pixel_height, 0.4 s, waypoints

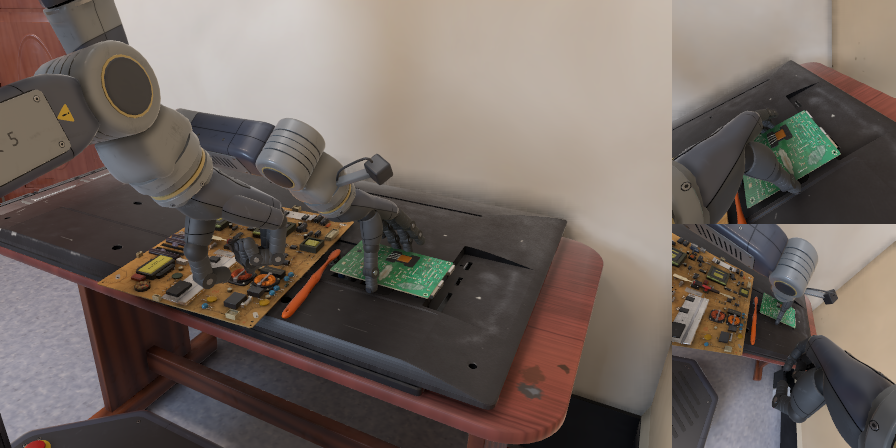R -98 294 493, 0 100 0, 76 0 65, 7, tips 17 31 106, 18 63 108, 7 43 74, -10 40 66, -21 39 59. L 79 396 701, 27 95 -14, -57 4 -82, 96, tips 10 -2 126, 24 -128 112, 4 -117 123, -13 -116 119, -33 -115 95. Camera 454, 0 42 91, 100 0 0

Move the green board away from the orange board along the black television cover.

R238280160500500500501t500500500i500500500m500500500r500500499l500500500 L390251085500500500494t497478501i500500500m501514503r501512504l500500500
